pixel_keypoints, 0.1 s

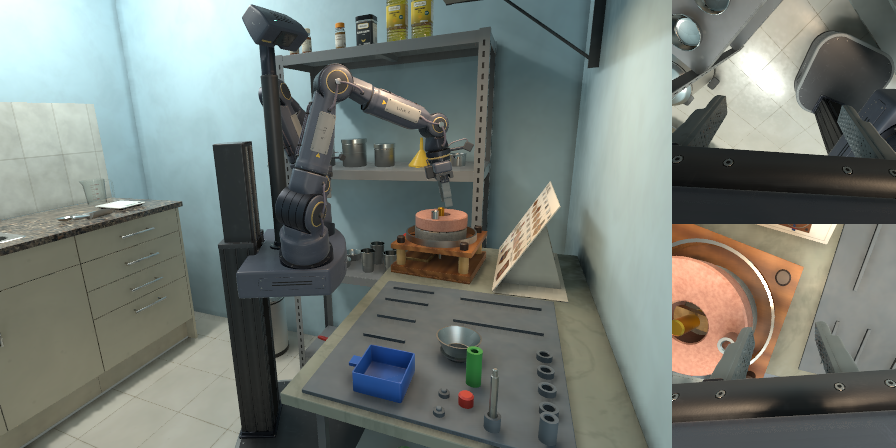R 332 -71 1181, 24 94 23, -9 26 -96, 59. L -47 -133 1679, 5 97 25, 29 23 -93, 110. Base. Camera 503, -5 -97 -25

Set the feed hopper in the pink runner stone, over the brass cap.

R604414457607469475613482438 L486410500492456500484449500 B500500500
